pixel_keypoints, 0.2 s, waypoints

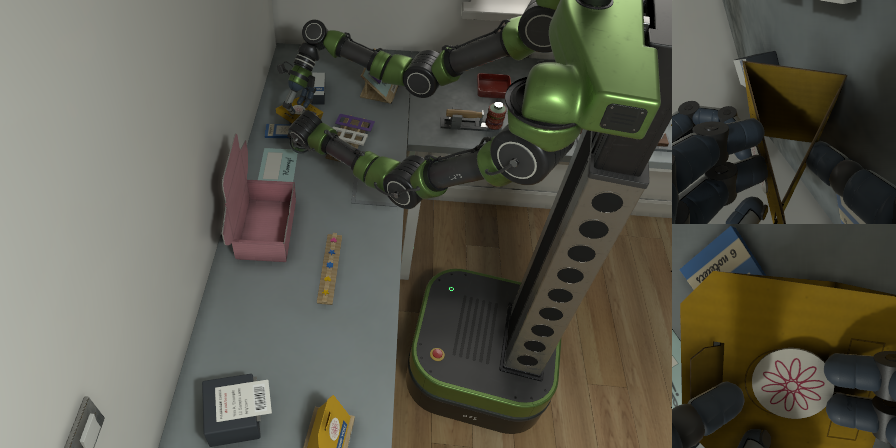R -119 -352 1879, -12 71 69, 49 -56 67, 40, tips 0 -29 129, 12 28 130, -12 29 130. L -93 -308 1856, 4 -50 87, -32 82 48, 21, tips 0 21 145, 12 -20 146, -12 -15 146. Base. Camera 1300, -1 -64 -77

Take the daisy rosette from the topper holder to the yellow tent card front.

R464276498454335497467320500t500498501i500501500m500502501 L465370500468354498470342502t500489496i500511496m500509497 B500500500
